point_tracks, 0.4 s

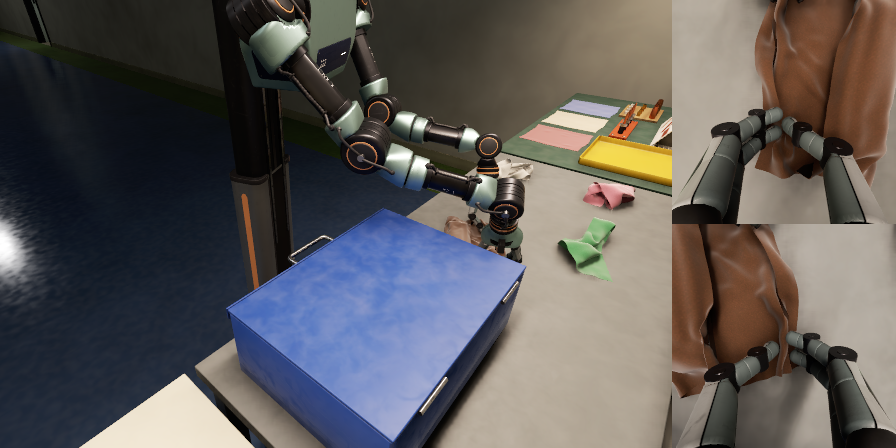R 413 96 1005, 23 63 74, 93 7 -35, 9, tips 0 -14 145, 12 10 147, -12 14 146. L 429 14 1133, 3 98 20, -99 0 16, 0, tips 0 6 145, 12 -9 147, -12 -10 147. Base. Camera 1458, 0 -84 -54
0: (501.0, 231.8, 0.916)
1: (490.9, 260.1, 1.010)
2: (503.1, 261.3, 1.000)
3: (0.000, -0.014, 0.145)
4: (0.012, 0.010, 0.147)
5: (-0.012, 0.014, 0.146)
10: (486.1, 186.3, 1.109)
11: (480.7, 228.0, 1.134)
12: (488.0, 228.0, 1.131)
13: (0.000, 0.006, 0.145)
14: (0.012, -0.009, 0.147)
15: (-0.012, -0.010, 0.147)
base: (0.000, 0.000, 0.000)

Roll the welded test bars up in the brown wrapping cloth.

0: (501.3, 231.8, 0.915)
1: (493.1, 260.3, 1.008)
2: (501.5, 261.1, 1.001)
3: (0.000, -0.008, 0.146)
4: (0.012, 0.002, 0.147)
5: (-0.012, 0.007, 0.147)
10: (486.3, 186.3, 1.109)
11: (480.9, 228.0, 1.134)
12: (488.2, 228.0, 1.131)
13: (0.000, 0.001, 0.145)
14: (0.012, -0.002, 0.147)
15: (-0.012, -0.002, 0.147)
